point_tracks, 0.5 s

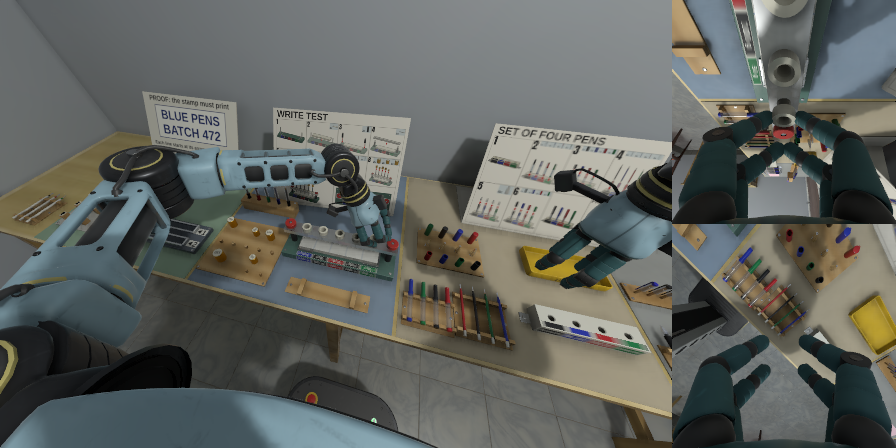R 356 63 350, 0 64 77, 82 -44 36, 30, tips 19 -23 131, 19 23 131, -19 24 131, -19 -23 131. L 112 31 557, 49 65 58, 26 -74 62, 19, tips 19 18 131, 19 -18 131, -19 -6 127, -19 7 127. Base. Head 15 50. Camera 567, 0 -64 -77
0: (644.8, 210.8, 0.257)
1: (555.8, 271.5, 0.341)
2: (570.4, 255.5, 0.359)
3: (0.019, -0.023, 0.131)
4: (0.019, 0.023, 0.131)
5: (-0.019, 0.024, 0.131)
6: (-0.019, -0.023, 0.131)
10: (359.8, 201.1, 0.487)
11: (381.3, 229.3, 0.569)
12: (379.1, 241.6, 0.545)
13: (0.019, 0.018, 0.131)
14: (0.019, -0.018, 0.131)
15: (-0.019, -0.006, 0.127)
16: (-0.019, 0.007, 0.127)
base: (0.000, 0.000, 0.000)
head: (0.263, 0.871)

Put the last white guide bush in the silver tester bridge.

0: (644.6, 210.7, 0.257)
1: (555.7, 271.6, 0.340)
2: (570.4, 255.4, 0.359)
3: (0.019, -0.023, 0.132)
4: (0.019, 0.024, 0.131)
5: (-0.019, 0.023, 0.131)
10: (359.3, 204.4, 0.495)
11: (380.2, 234.0, 0.572)
12: (378.8, 241.6, 0.557)
13: (0.019, 0.007, 0.128)
14: (0.019, -0.001, 0.125)
15: (-0.019, -0.002, 0.125)
16: (-0.019, 0.002, 0.125)
head: (0.263, 0.870)
